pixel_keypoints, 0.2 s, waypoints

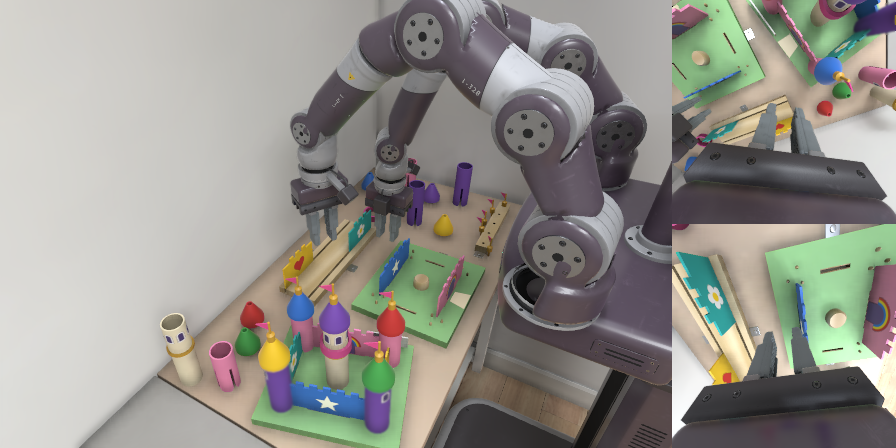R 119 19 1088, 3 81 59, 85 29 -43, 24. L -25 20 901, 5 81 58, -91 28 -32, 24. Base. Camera 784, -3 -81 -59

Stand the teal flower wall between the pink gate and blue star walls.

R540430531532491529547499530 L473441559467518561488514550
